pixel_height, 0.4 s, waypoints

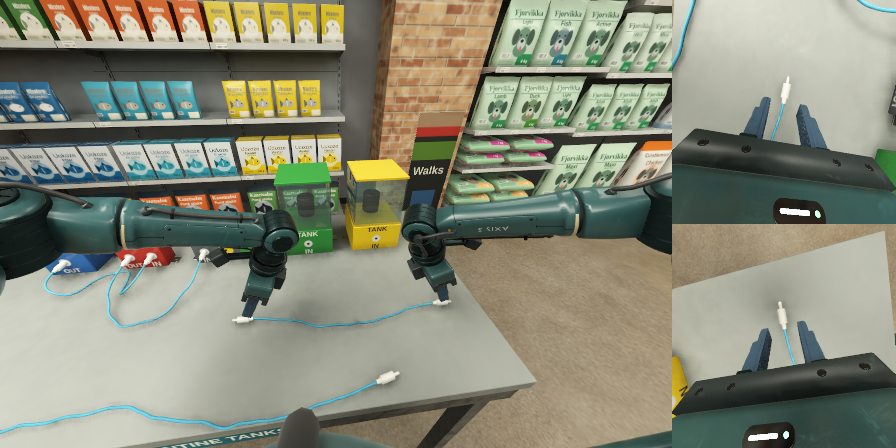R 242 426 353, 41 91 4, 12 -1 -99, 38. L -189 423 312, -42 91 -4, -9 0 100, 38. Base. Camera 496, 0 56 83, 100 0 0

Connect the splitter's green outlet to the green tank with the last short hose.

R441299019501504499492 L244316019500500500492 B500500500
